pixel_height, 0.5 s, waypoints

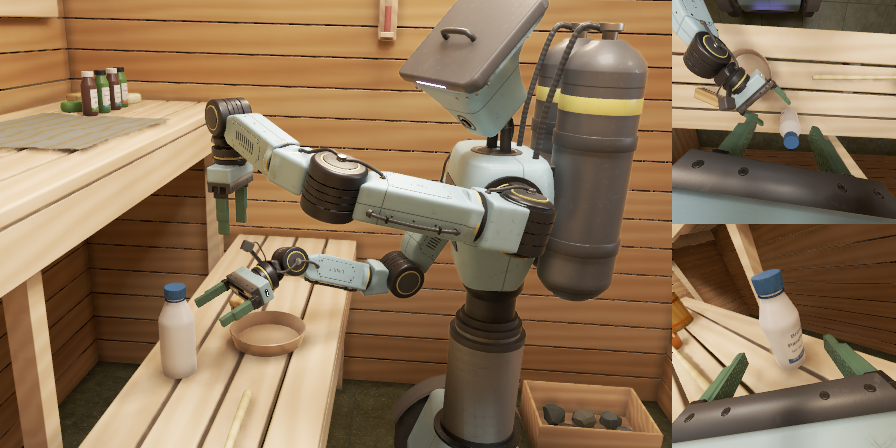R -247 590 1223, -75 33 -58, -61 1 79, 105. L -193 379 1185, 1 100 0, -26 1 -96, 71. Camera 707, 1 30 95, 100 -3 0

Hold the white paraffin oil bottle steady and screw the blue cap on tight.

done
